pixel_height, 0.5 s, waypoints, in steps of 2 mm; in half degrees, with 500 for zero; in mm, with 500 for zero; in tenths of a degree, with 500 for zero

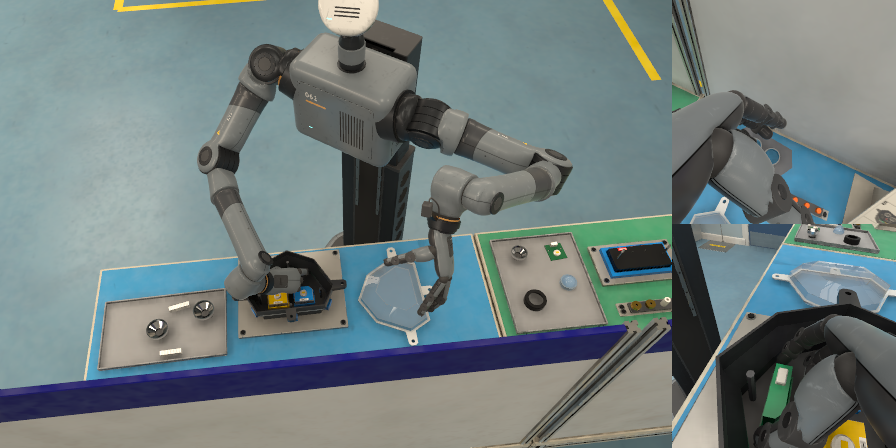R -161 1417 799, -4 87 50, 100 6 -2, 44, tips 17 5 123, 27 87 125, 6 44 74, -13 41 65. L 123 1035 559, -72 66 -22, -58 -41 70, 96, tips 17 13 122, 29 -106 123, 6 -107 125, -18 -107 121. Base. Camera 2322, -2 82 57, 100 2 0

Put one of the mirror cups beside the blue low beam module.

R287271463500500500499t500501500i500500500m500500501r500500502 L406284644 B500500500
